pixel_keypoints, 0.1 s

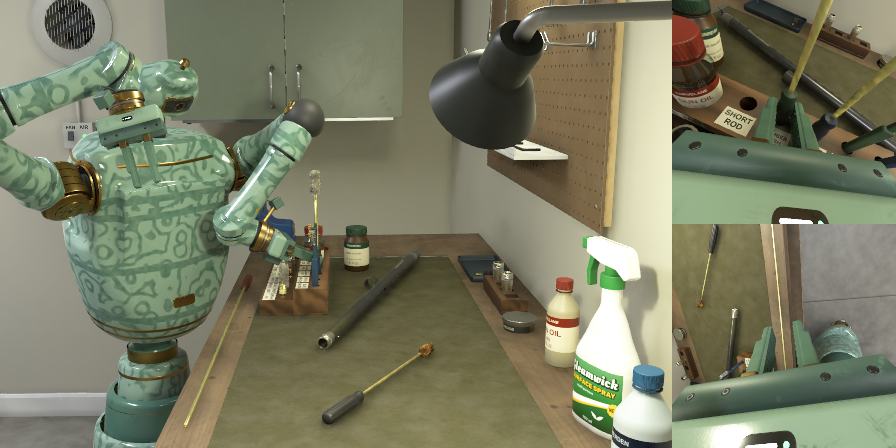R -336 -80 1276, 28 96 -6, -96 28 -7, 24. L -47 79 1660, 88 37 31, 26 18 -95, 19. Base. Camera 1397, -1 -98 -20

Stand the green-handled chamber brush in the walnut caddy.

R293335500 L432525501480555506478552495
